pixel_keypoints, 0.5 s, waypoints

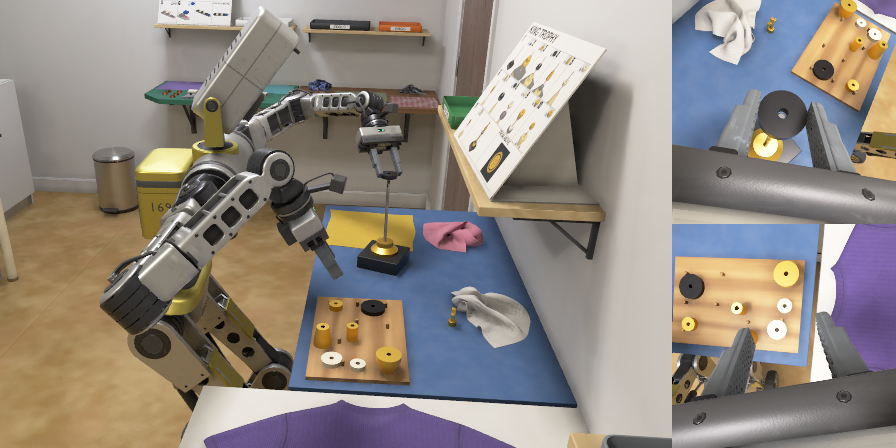R -9 68 1072, 46 76 46, 22 40 -89, 55. L 132 -132 1518, 22 89 -41, -95 10 -29, 41. Base. Camera 751, 2 -91 -41

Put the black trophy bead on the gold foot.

L540367503541427503561424502 B500500500
